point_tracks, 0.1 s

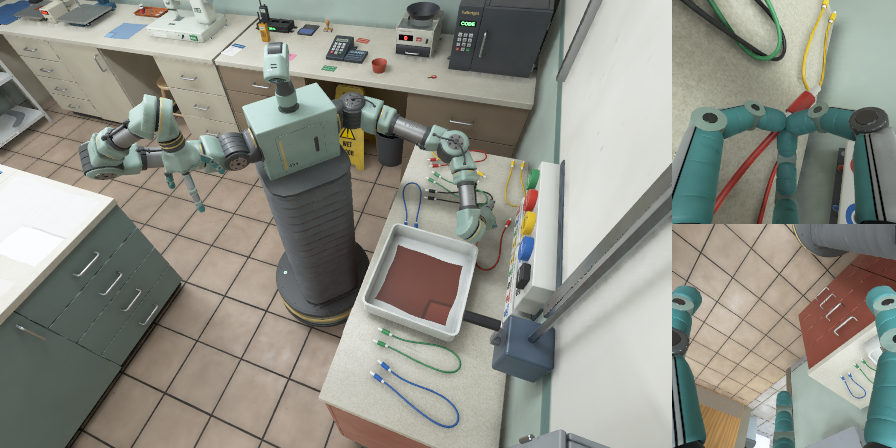R -386 -103 991, 8 60 79, 98 10 -18, 142, tips 0 -82 147, 71 41 147, -71 41 147. L 566 -41 1320, 58 -24 78, 25 -85 -45, 3, tips 0 11 130, 8 -2 134, -8 -2 134. Base. Camera 1132, -8 -60 -79
0: (178.3, 153.3, 0.896)
1: (170.8, 183.7, 1.005)
2: (223.7, 188.2, 0.976)
3: (0.000, -0.082, 0.147)
4: (0.071, 0.041, 0.147)
5: (-0.071, 0.041, 0.147)
10: (478.6, 219.5, 1.226)
11: (488.4, 209.3, 1.315)
12: (485.7, 214.5, 1.325)
13: (0.000, 0.011, 0.130)
14: (0.008, -0.002, 0.134)
15: (-0.008, -0.002, 0.134)
base: (0.000, 0.000, 0.000)

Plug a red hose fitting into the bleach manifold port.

0: (178.2, 153.2, 0.896)
1: (170.9, 183.7, 1.005)
2: (223.7, 188.2, 0.976)
10: (478.5, 219.5, 1.226)
11: (488.2, 209.6, 1.315)
12: (485.8, 214.3, 1.324)
13: (0.000, 0.010, 0.130)
14: (0.001, -0.001, 0.129)
15: (0.000, 0.000, 0.129)
